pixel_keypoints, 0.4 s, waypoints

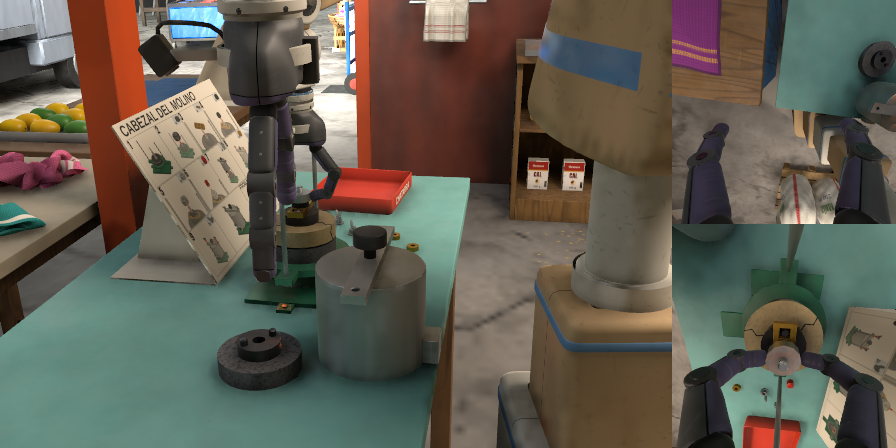R -58 -37 1178, 4 93 36, -98 -3 18, 33, tips 0 -25 130, 0 25 131. L -45 -3 554, 3 93 36, 4 -36 93, 126, tips 0 75 146, 0 -74 147. Base. Camera 522, -3 -93 -36

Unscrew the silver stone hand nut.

R459355500473465502453464498t500508497i500486494 L429252499449448499428552499
